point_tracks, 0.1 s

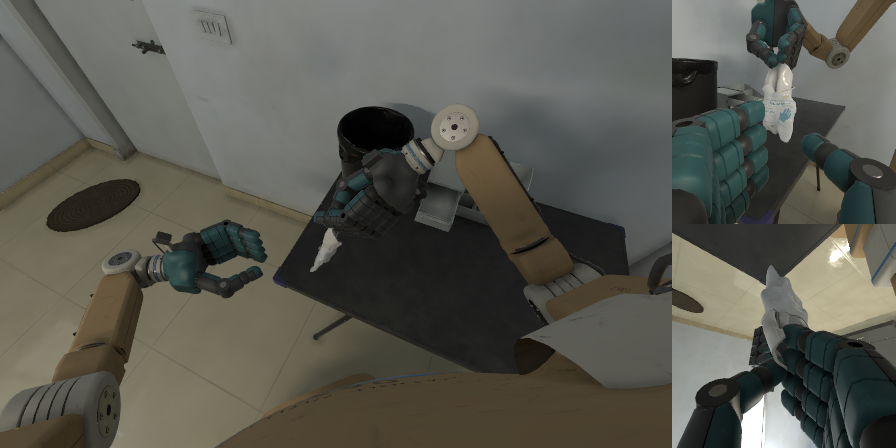R 4 -13 600, -72 54 42, 26 78 -56, 0, tips 0 -10 179, 43 8 184, 14 8 184, -14 8 184, -43 8 184. L -189 79 657, 99 -9 6, 11 77 -63, 39, tips 0 34 180, 43 -31 184, 14 -31 184, -14 -31 184, -43 -31 184. Camera 1488, 0 -59 -81
0: (383.9, 181.0, 0.549)
1: (335.8, 212.9, 0.606)
2: (338.4, 220.5, 0.595)
3: (0.000, -0.010, 0.179)
4: (0.043, 0.008, 0.184)
5: (0.014, 0.008, 0.184)
6: (-0.014, 0.008, 0.184)
7: (-0.043, 0.008, 0.184)
10: (195.2, 263.7, 0.650)
11: (249.2, 270.0, 0.638)
12: (251.2, 247.6, 0.676)
13: (0.000, 0.034, 0.180)
14: (0.043, -0.031, 0.184)
15: (0.014, -0.031, 0.184)
16: (-0.014, -0.031, 0.184)
17: (-0.043, -0.031, 0.184)

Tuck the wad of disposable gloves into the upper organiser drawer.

0: (383.9, 181.0, 0.549)
1: (335.9, 212.9, 0.606)
2: (338.5, 220.5, 0.595)
3: (0.000, 0.015, 0.165)
4: (0.043, -0.005, 0.178)
5: (0.014, -0.005, 0.178)
6: (-0.014, -0.005, 0.178)
7: (-0.043, -0.005, 0.178)
10: (195.2, 263.8, 0.650)
11: (249.2, 270.1, 0.638)
12: (251.2, 247.6, 0.676)
14: (0.043, -0.031, 0.183)
15: (0.014, -0.031, 0.183)
16: (-0.014, -0.031, 0.183)
17: (-0.043, -0.031, 0.183)
